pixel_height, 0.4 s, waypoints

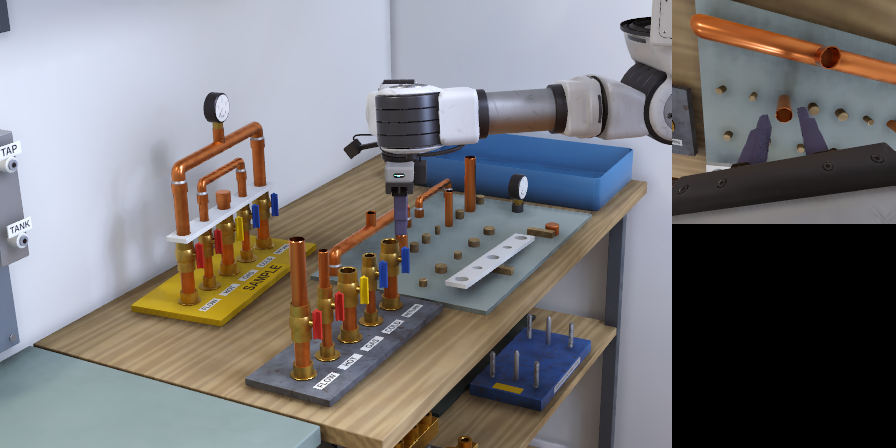R 89 679 1838, 0 100 0, 9 0 100, 34. Base. Camera 756, -1 34 94, 100 4 0

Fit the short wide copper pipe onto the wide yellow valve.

R401241043500500500500 B500500500
